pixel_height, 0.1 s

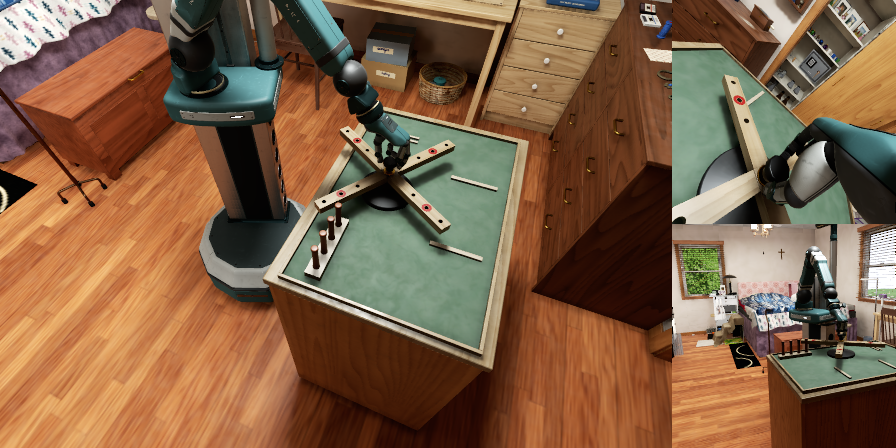R 134 645 696, -1 100 -2, 90 0 -44, 22, tips 15 21 124, 14 73 125, 6 44 63. Base. Camera 767, -1 79 61, 100 1 0

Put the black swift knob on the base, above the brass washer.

R389161122500500500510t501493500i501507500m500499506 B500500500
